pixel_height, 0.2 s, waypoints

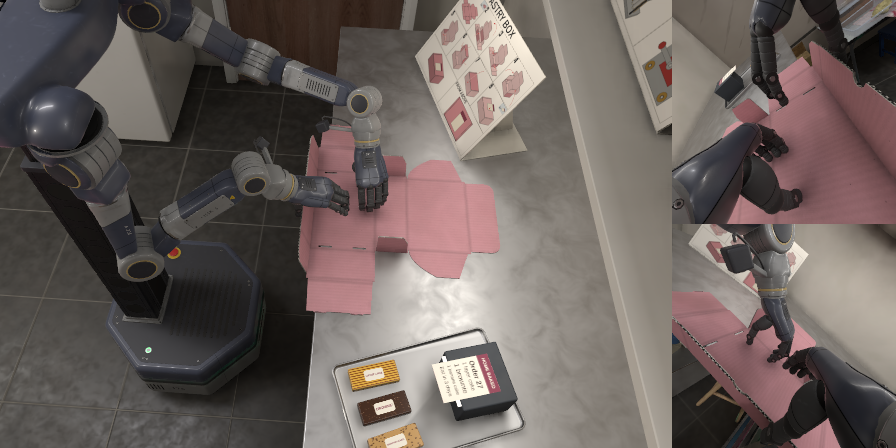R -12 1053 751, 16 98 7, 96 -17 20, 88, tips 15 -7 124, 21 96 125, 4 96 125, -13 97 122, -28 97 106. L 89 1113 828, 1 100 0, -14 0 99, 55, tips 15 -10 124, 21 -79 125, 4 -81 125, -12 -80 122, -28 -82 109. Base. Camera 1130, 2 83 56, 100 -2 0

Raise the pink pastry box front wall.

R319208070498501524497t500503500i500500500m500500500r500500500l500500500 L359198000504499503479t501480498i500508499m500504499r500499500l500500500 B501500500
